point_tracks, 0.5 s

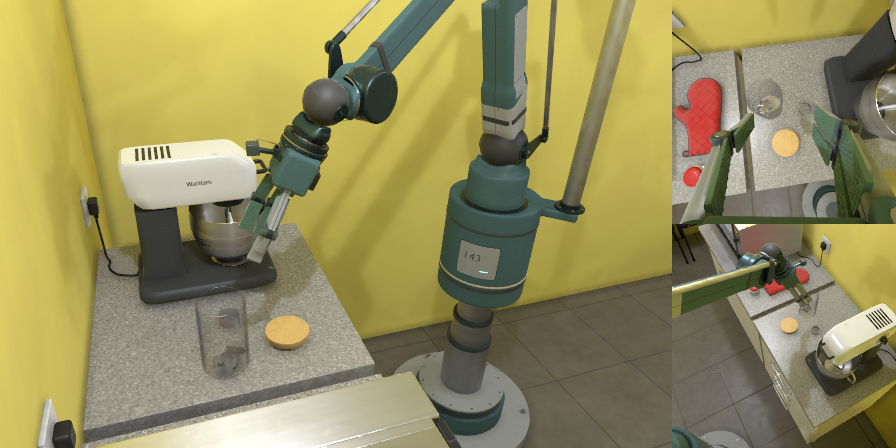R -159 28 1059, -47 81 36, -17 -48 86, 101. Camera 1680, 3 -88 -48
0: (280.9, 186.7, 1.015)
1: (256.3, 252.8, 1.007)
2: (254.0, 222.3, 1.111)

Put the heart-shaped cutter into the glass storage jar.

0: (290.5, 183.7, 1.025)
1: (263.8, 256.7, 0.986)
2: (259.2, 211.3, 1.145)
